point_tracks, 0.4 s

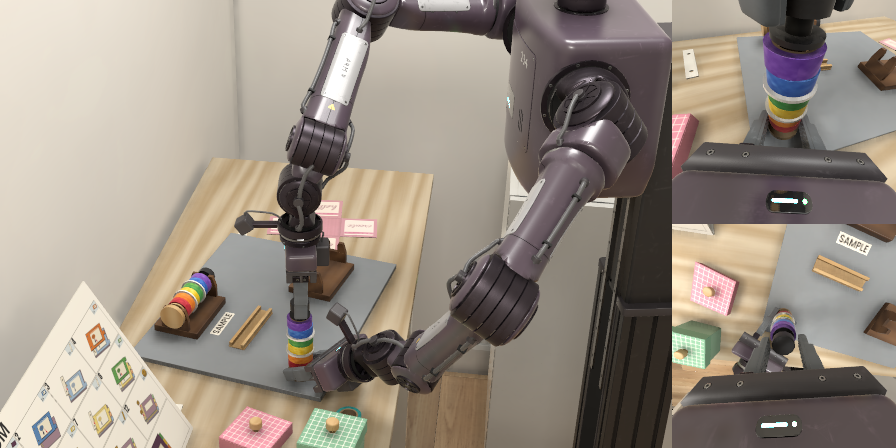R -57 126 1798, -1 86 51, -6 -51 86, 40. L -57 237 1861, -68 16 72, 63 -39 68, 42. Base. Camera 1171, 1 -86 -50
0: (299.2, 237.5, 1.738)
1: (300.1, 312.3, 1.773)
2: (298.8, 291.1, 1.824)
10: (350.0, 360.5, 1.775)
11: (312.4, 356.7, 1.882)
12: (288.2, 374.6, 1.840)
base: (0.000, 0.000, 0.000)

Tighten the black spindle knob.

0: (299.1, 237.4, 1.738)
1: (299.9, 310.8, 1.776)
2: (298.8, 292.1, 1.821)
10: (350.0, 360.4, 1.775)
11: (310.6, 357.9, 1.879)
12: (290.1, 373.0, 1.843)
